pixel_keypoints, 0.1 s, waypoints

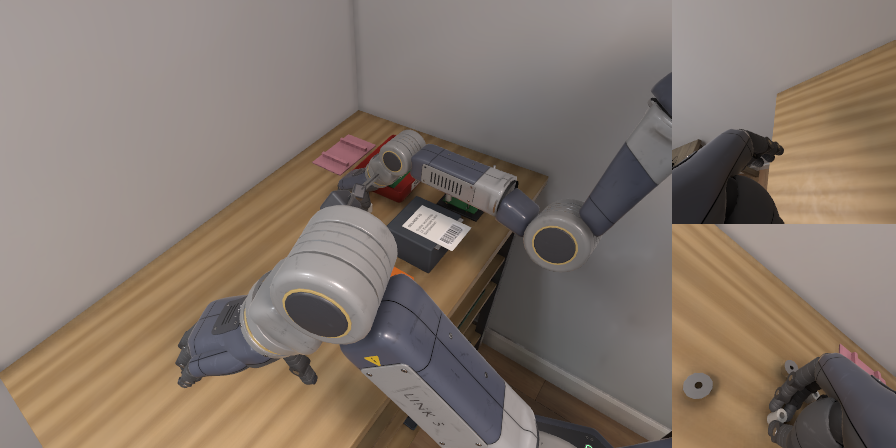R 47 -26 973, 9 70 71, -75 -42 51, 5, tips 15 36 124, 24 56 125, 6 55 125, -10 40 64, -21 39 58. L -86 150 454, 9 70 71, 96 14 -25, 96, tips 15 12 123, 21 -106 124, 4 -106 125, -13 -107 122, -28 -104 102. Base. Camera 697, -9 -70 -71

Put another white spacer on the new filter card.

R516420498522483500516479497t501508498i499497499m500497498r500500500l500500500 L390611499470723499373688499 B500499500
